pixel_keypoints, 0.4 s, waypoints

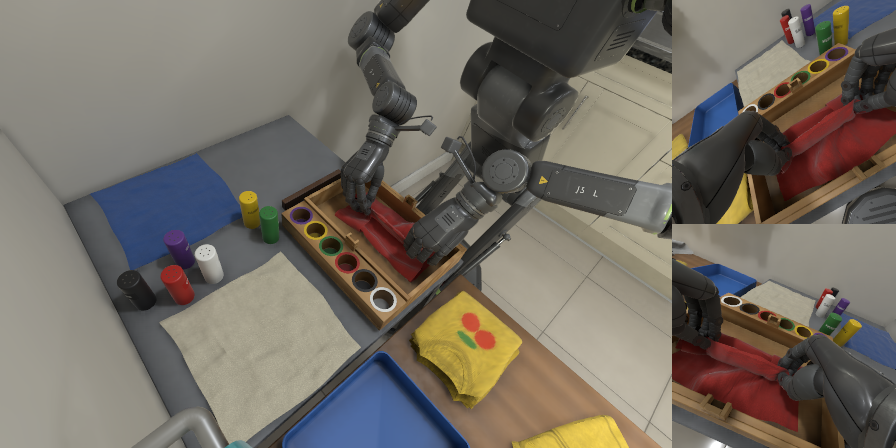R 70 -39 762, 9 83 55, -75 42 -51, 0, tips 14 50 121, 23 57 125, 4 58 125, -13 52 122, -28 54 109. L 162 43 700, -13 47 88, 81 -46 36, 0, tips 18 -49 121, 20 -60 127, 4 -51 124, -12 -48 122, -27 -51 109. Base. Camera 608, 8 -62 -78

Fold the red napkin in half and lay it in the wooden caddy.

R528397504534470504527476504t504520488i497482492m501491496r500500500l500500500 L601490504583527505574537501t501478488i500524490m501505498r500500500l500500500 B500500500
